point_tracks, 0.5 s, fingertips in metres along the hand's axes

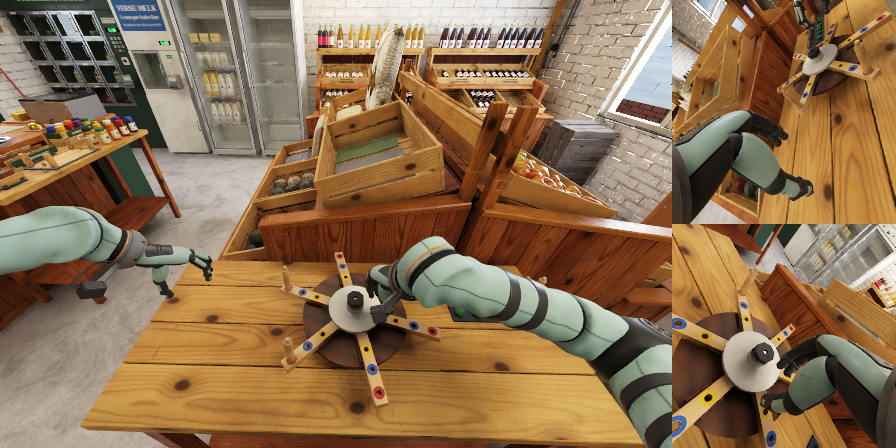R 86 156 491, 3 81 58, -33 -54 77, 36, tips 13 15 105, 18 64 105, 3 63 105. L -298 121 500, 0 79 61, -78 38 -49, 58, tips 13 -3 105, 18 -75 105, 3 -75 105. Base. Head 1 32. Camera 1412, 0 -79 -61
0: (383.9, 256.8, 0.421)
1: (385.4, 312.8, 0.469)
2: (372.2, 290.7, 0.512)
3 thumb: (0.013, 0.015, 0.105)
4 index: (0.018, 0.064, 0.105)
5 middle: (0.003, 0.063, 0.105)
10: (162.2, 238.2, 0.426)
11: (166.1, 293.1, 0.480)
12: (207.9, 273.5, 0.519)
13 thumb: (0.013, -0.003, 0.105)
14 index: (0.018, -0.075, 0.105)
15 middle: (0.003, -0.075, 0.105)
base: (0.000, 0.000, 0.000)
head: (0.013, 0.558)

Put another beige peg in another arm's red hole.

0: (449.8, 243.4, 0.466)
1: (444.1, 295.2, 0.516)
2: (427.7, 276.0, 0.558)
10: (162.7, 238.1, 0.426)
11: (166.3, 293.0, 0.480)
12: (208.3, 273.4, 0.519)
13 thumb: (0.013, -0.004, 0.105)
14 index: (0.017, -0.075, 0.105)
15 middle: (0.003, -0.074, 0.106)
